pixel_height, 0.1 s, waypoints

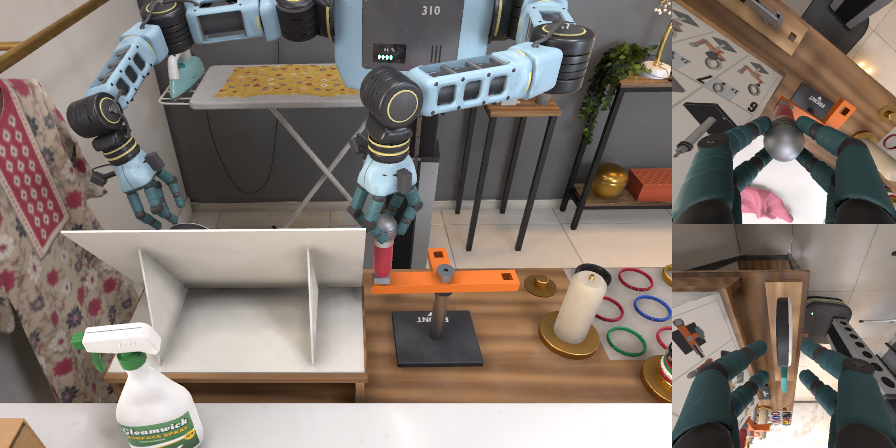R -344 568 779, 34 94 0, 1 0 100, 34, tips 19 -25 132, 19 25 131, -19 25 131, -19 -25 131. L 68 492 626, 0 100 0, 85 0 53, 24, tips 19 20 130, 19 -21 131, -19 -18 130, -19 19 130. Base. Camera 780, -1 61 79, 100 2 0

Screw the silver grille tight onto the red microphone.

R169214206500500500501t500500500i500500500m500500500r500500500 L383225289500501500485t499498500i500502500m501501500r500499500 B500500500
